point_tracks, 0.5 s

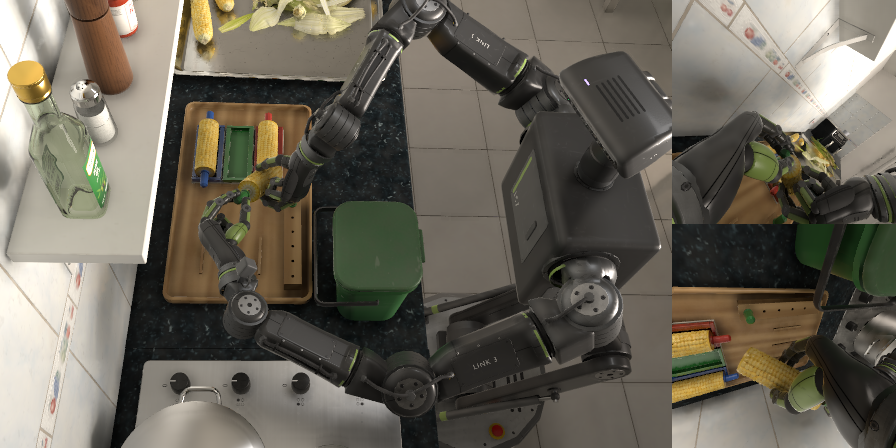R -142 -87 1277, -86 -5 51, 15 93 35, 39, tips 15 23 124, 24 78 125, 6 77 125, -10 43 56, -22 42 51. L -177 -43 1177, 34 -74 58, 92 39 -4, 6, tips 14 -36 124, 24 -54 125, 4 -59 125, -11 -43 56, -22 -42 51. Base. Camera 1227, 7 -51 -86
0: (314.2, 179.6, 1.216)
1: (259.9, 164.4, 1.266)
2: (265.6, 192.9, 1.287)
3: (0.015, 0.023, 0.124)
4: (0.024, 0.078, 0.125)
5: (0.006, 0.077, 0.125)
6: (-0.010, 0.043, 0.056)
7: (-0.022, 0.042, 0.051)
10: (207.6, 249.6, 1.107)
11: (244.2, 201.9, 1.176)
12: (231.2, 196.3, 1.177)
13: (0.014, -0.036, 0.124)
14: (0.024, -0.054, 0.125)
15: (0.004, -0.059, 0.125)
16: (-0.011, -0.043, 0.056)
17: (-0.022, -0.042, 0.051)
base: (0.000, 0.000, 0.000)

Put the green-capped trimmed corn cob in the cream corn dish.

0: (314.2, 179.6, 1.214)
1: (260.5, 168.0, 1.267)
2: (264.8, 189.4, 1.283)
3: (0.017, 0.054, 0.114)
4: (0.022, 0.061, 0.122)
5: (0.006, 0.063, 0.121)
6: (-0.010, 0.042, 0.056)
7: (-0.021, 0.042, 0.051)
10: (209.0, 248.4, 1.112)
11: (244.0, 200.3, 1.181)
12: (234.0, 196.0, 1.182)
13: (0.015, -0.058, 0.115)
14: (0.021, -0.044, 0.121)
15: (0.005, -0.044, 0.118)
16: (-0.011, -0.043, 0.055)
17: (-0.021, -0.041, 0.051)
